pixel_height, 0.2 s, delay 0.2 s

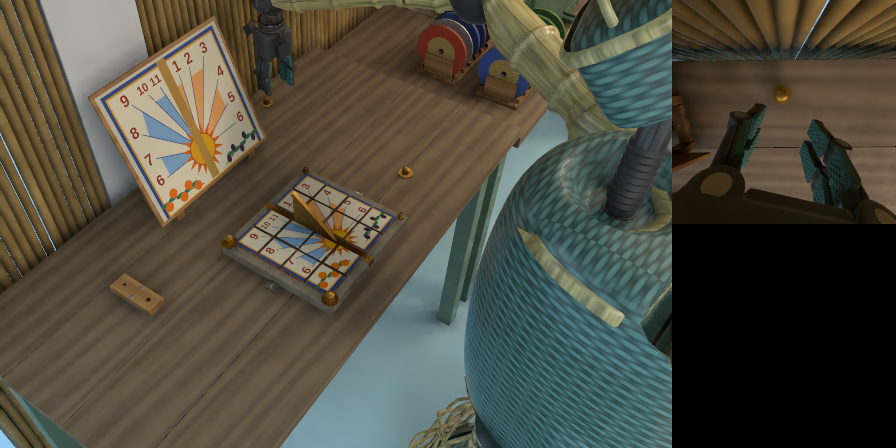R -149 1010 1405, 0 100 -1, 79 0 62, 56. Base. Camera 1095, 0 74 67, 100 0 0

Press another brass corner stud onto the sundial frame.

R264087048502500500500 B500500500
